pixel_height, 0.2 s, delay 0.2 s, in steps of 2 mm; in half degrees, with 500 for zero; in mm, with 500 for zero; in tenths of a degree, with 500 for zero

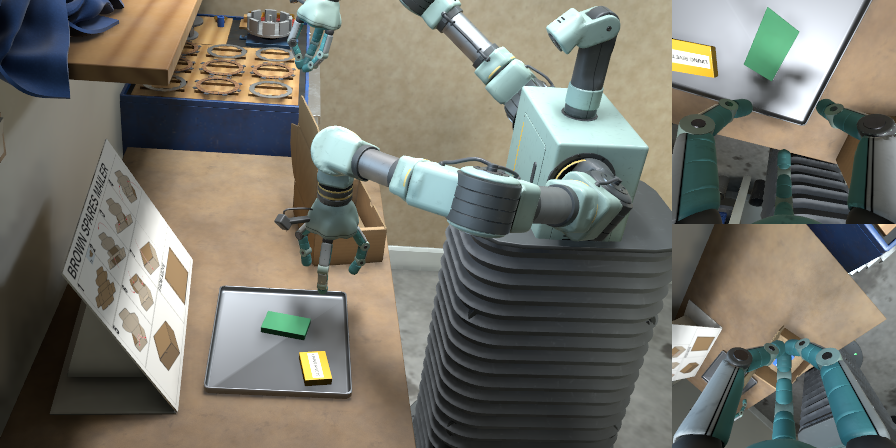R -18 627 1678, -25 96 -7, 93 26 24, 0, tips 0 -6 146, 7 5 147, -7 5 147. L 52 836 1214, 0 100 0, -77 0 64, 81, tips 0 49 147, 42 -24 147, -42 -24 147. Base. Camera 1787, 4 52 85, 100 -8 0

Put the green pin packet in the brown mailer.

R303063580500500500501t500502499i496498498m504498498 L296303456499561500506t500502500i503498500m497498500 B500500500
